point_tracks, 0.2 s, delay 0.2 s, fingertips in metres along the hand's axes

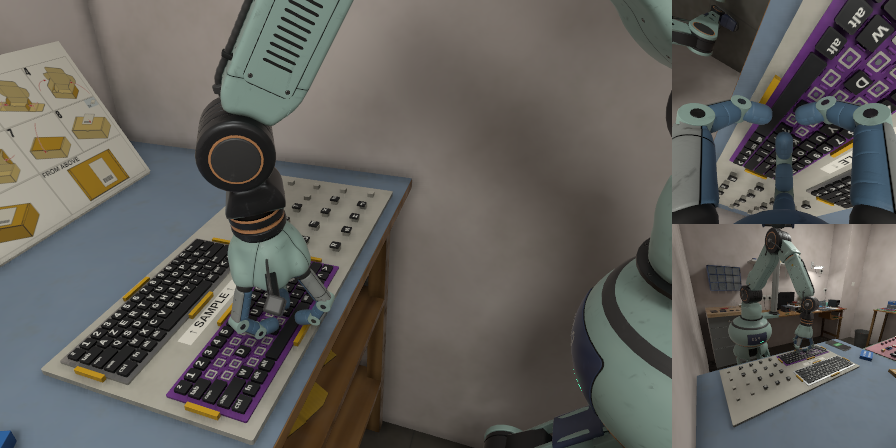R -63 121 609, 13 79 60, -94 -9 32, 26, tips 0 -21 133, 18 10 132, -18 11 133. Base. Camera 435, -2 -85 -52
0: (265.1, 245.8, 0.537)
1: (302.4, 320.7, 0.601)
2: (269.6, 315.2, 0.616)
3 thumb: (0.000, -0.021, 0.133)
4 index: (0.018, 0.010, 0.132)
5 middle: (-0.018, 0.011, 0.133)
base: (0.000, 0.000, 0.000)

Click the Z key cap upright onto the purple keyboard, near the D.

0: (281.5, 206.1, 0.572)
1: (310.3, 285.0, 0.632)
2: (277.9, 279.3, 0.646)
3 thumb: (0.000, -0.022, 0.132)
4 index: (0.018, 0.011, 0.133)
